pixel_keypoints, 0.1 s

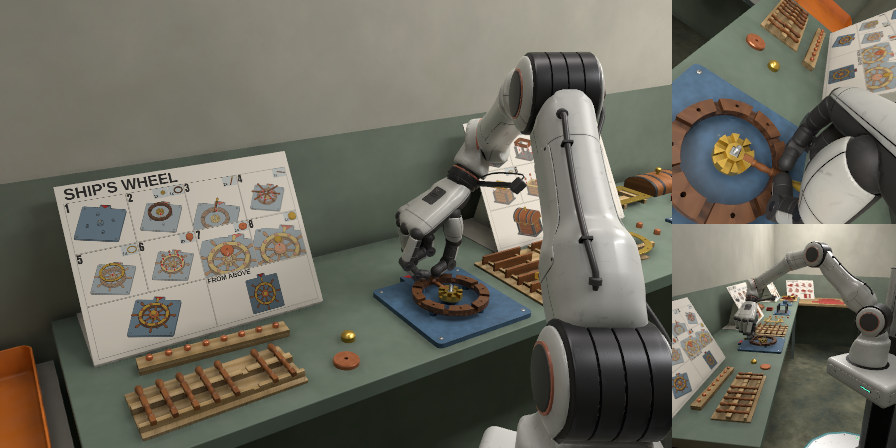R 182 107 1229, 1 92 39, -91 17 -38, 0, tips 24 53 155, 26 78 156, 10 64 89, -14 61 79, -31 60 72. Base. Camera 603, -1 -92 -38

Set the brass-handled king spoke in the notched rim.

R594495500596578501586582499t500497500i499503500m500500500r500500500l501500500 B500500500
